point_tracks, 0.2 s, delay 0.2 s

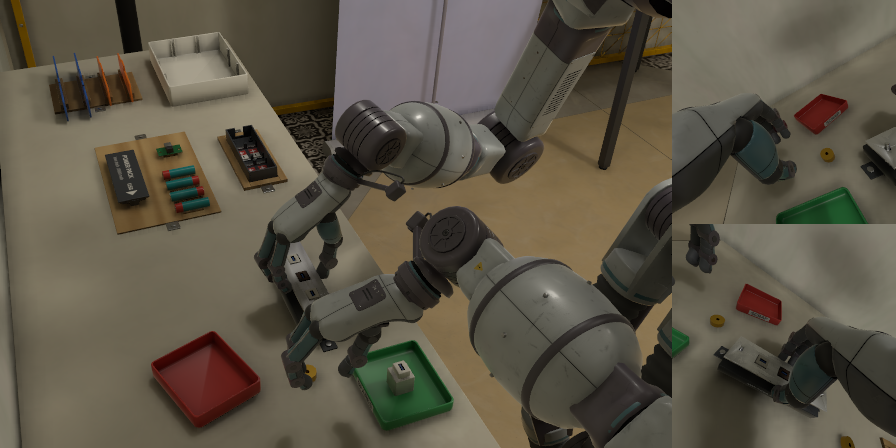R -53 80 1229, -2 80 60, -93 20 -31, 45, tips 22 25 153, 34 91 154, 9 91 154. L -14 192 1019, -25 78 57, 90 -3 43, 43, tips 22 -26 153, 34 -90 155, 9 -90 154. Camera 858, 1 -80 -60
0: (301.9, 212.1, 1.157)
1: (321.0, 268.0, 1.239)
2: (282.8, 277.0, 1.219)
3: (0.022, 0.025, 0.153)
4: (0.034, 0.091, 0.154)
5: (0.009, 0.091, 0.154)
10: (348.1, 302.4, 0.950)
11: (345.7, 364.6, 1.032)
12: (302.7, 369.7, 1.005)
13: (0.022, -0.026, 0.153)
14: (0.034, -0.090, 0.155)
15: (0.009, -0.090, 0.154)

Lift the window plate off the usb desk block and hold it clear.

0: (302.0, 205.5, 1.150)
1: (316.9, 263.1, 1.229)
2: (287.1, 270.1, 1.214)
3: (0.023, 0.038, 0.151)
4: (0.033, 0.084, 0.153)
5: (0.009, 0.085, 0.152)
10: (348.0, 302.5, 0.950)
11: (345.6, 364.7, 1.033)
12: (302.6, 369.9, 1.005)
13: (0.022, -0.025, 0.153)
